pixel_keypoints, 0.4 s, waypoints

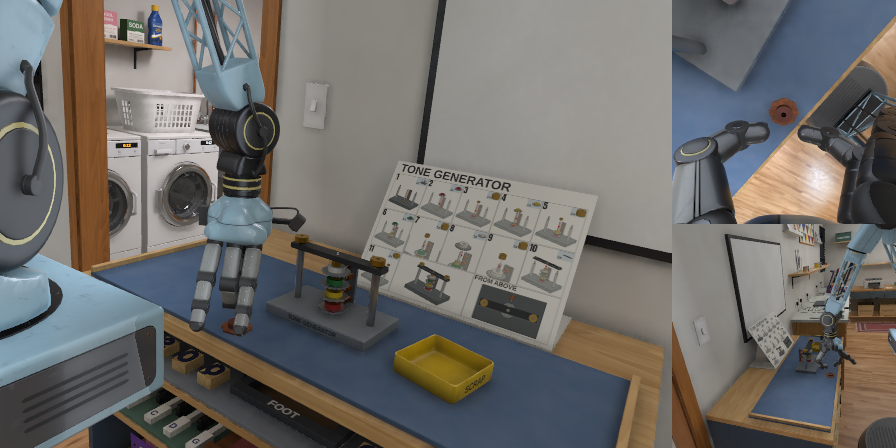R -163 122 826, -9 96 26, -3 25 -97, 34, tips 0 -30 158, 30 122 159, 0 27 160, -30 125 157. Camera 411, 9 -96 -26

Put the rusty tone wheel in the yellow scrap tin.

R404537510405627509398648510t500500500i500503497m500500500
